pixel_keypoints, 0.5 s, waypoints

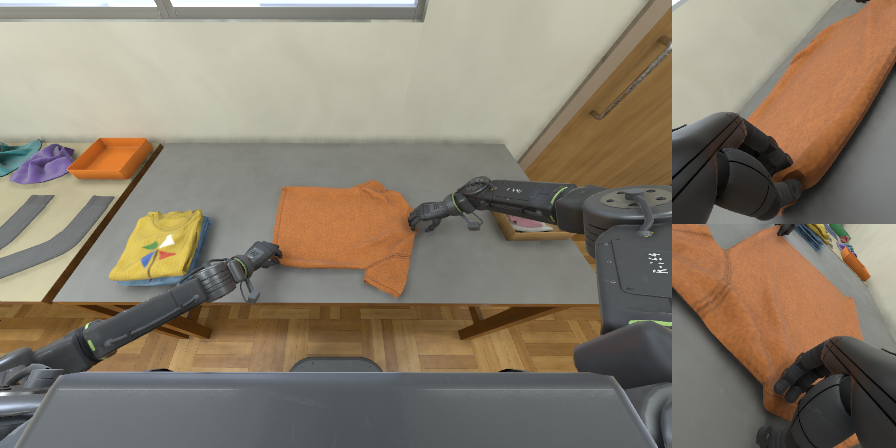R 276 15 730, -4 58 82, -98 -16 7, 30, tips 13 18 104, 18 61 105, 4 61 105, -10 61 102, -23 62 92. L -178 106 668, 16 33 93, -48 85 -22, 0, tips 14 -37 102, 18 -48 106, 3 -47 105, -11 -41 102, -23 -43 92. Base. Head 0 54. Camera 1405, 0 -58 -82

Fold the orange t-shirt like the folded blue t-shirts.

R604460460597500465578496466t500497500i500503500m500503500r500503500l500504500 L420538500t500488495i499511496m500504498r500500500l500500500 B500500500
